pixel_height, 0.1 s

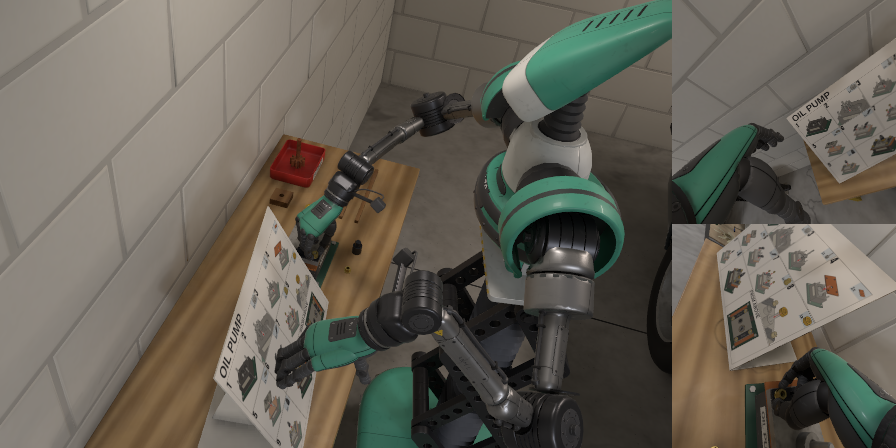R 64 1047 1056, 0 100 0, -77 0 -64, 5, tips 14 33 123, 16 61 124, 7 44 68, -10 42 60, -22 40 55. L 68 790 553, 0 100 0, 100 0 -9, 96, tips 15 12 123, 21 -106 124, 4 -106 125, -13 -107 122, -28 -104 102. Base. Camera 1132, 7 67 74, 99 -11 0

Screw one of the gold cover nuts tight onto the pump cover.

R315252085500447500499t500501500i499500500m500500500r500500500l500500500 L324371342
